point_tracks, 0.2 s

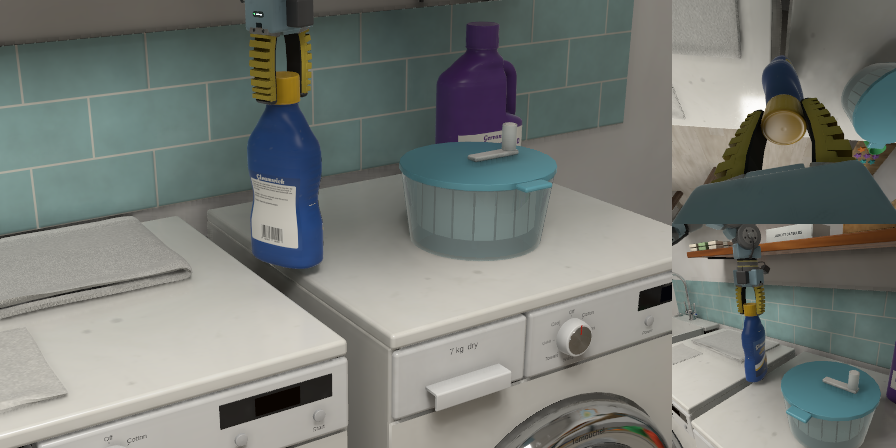R -73 -175 1339, 1 95 33, 64 -26 72, 45. Base. Camera 537, -1 -94 -34
0: (278.3, 3.1, 1.300)
1: (264.6, 97.5, 1.315)
2: (297.1, 89.6, 1.362)
base: (0.000, 0.000, 0.000)

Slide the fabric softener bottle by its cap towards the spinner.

0: (290.7, -0.7, 1.312)
1: (278.1, 92.0, 1.333)
2: (307.4, 86.0, 1.370)
